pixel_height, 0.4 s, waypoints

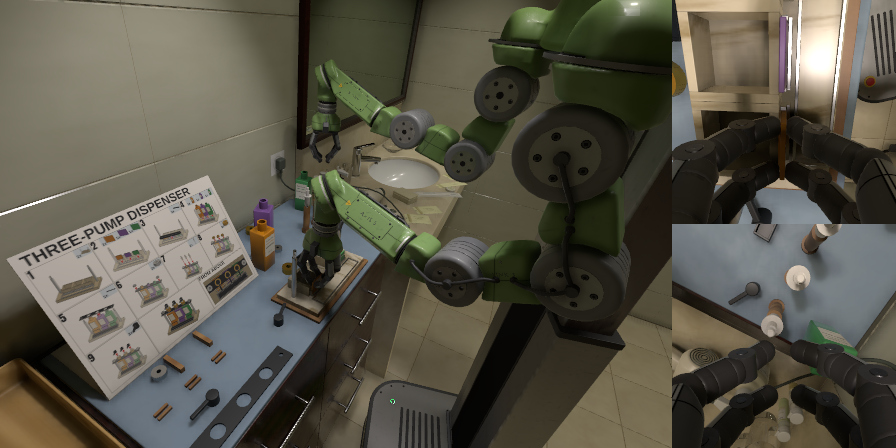R -8 411 1093, 0 100 0, -100 0 -3, 10, tips 18 -13 147, 18 12 146, -18 12 146, -18 -13 146. L 0 575 666, -6 100 4, 87 7 -48, 1, tips 18 8 147, 18 -10 146, -18 -10 146, -18 8 146. Base. Camera 650, 4 52 85, 100 -8 0

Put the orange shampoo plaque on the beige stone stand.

R323156239i500500500m500500500r500500500 L317277075500500500514t500508499i500492500m500492500r500507500 B500500500
